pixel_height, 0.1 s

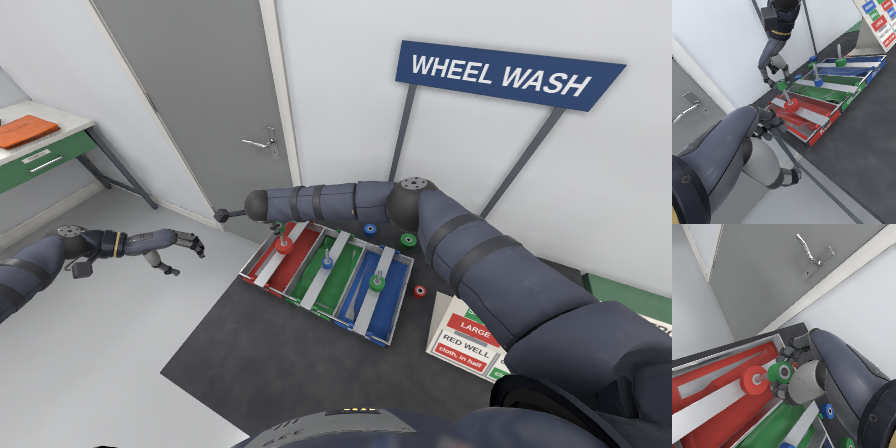R -178 555 455, 7 100 1, -17 0 99, 28, tips 15 24 125, 24 66 125, 7 67 125, -10 43 56, -22 42 51. L -401 549 325, 35 93 -5, -75 25 -61, 60, tips 15 -9 124, 21 -84 125, 4 -84 125, -13 -84 122, -27 -86 109. Base. Head -8 50. Camera 715, 0 77 64, 100 0 0

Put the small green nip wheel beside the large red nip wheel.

R277226157500500500485t501508498i500496499m500495498r500500500l500500500 L187261167500500500499t500500500i500500500m500500500r500501500l500501501 B500500500
